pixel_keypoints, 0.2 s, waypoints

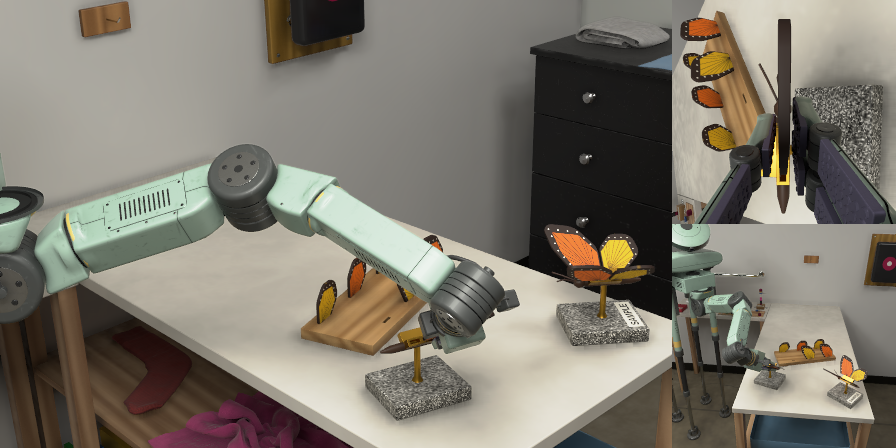R 158 154 1515, -1 26 97, 28 93 -25, 12. Camera 852, -4 -92 -39

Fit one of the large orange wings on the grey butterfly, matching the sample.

R618636500605640500613676499
